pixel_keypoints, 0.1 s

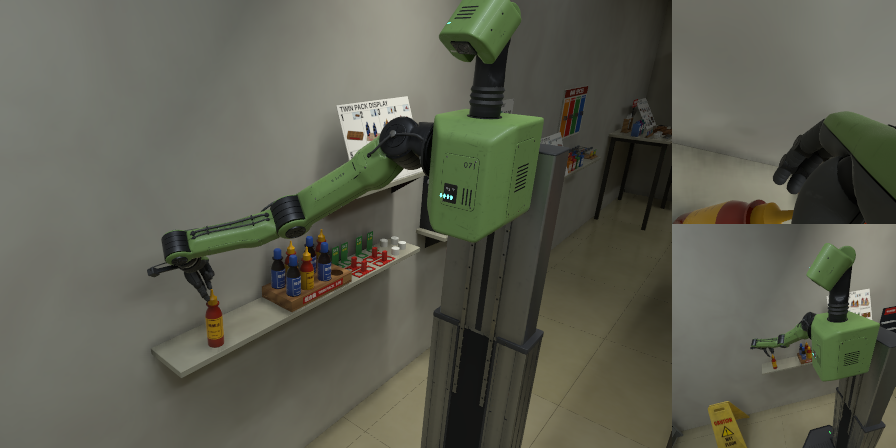R -362 188 1367, 32 84 44, -24 -37 90, 41, tips 15 19 124, 23 75 126, 7 75 125, -10 41 66. Base. Camera 844, 2 -93 -36

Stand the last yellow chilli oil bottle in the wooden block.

R354554505373612508374598502t500505500i500494500m500495500r500500499 B500500500
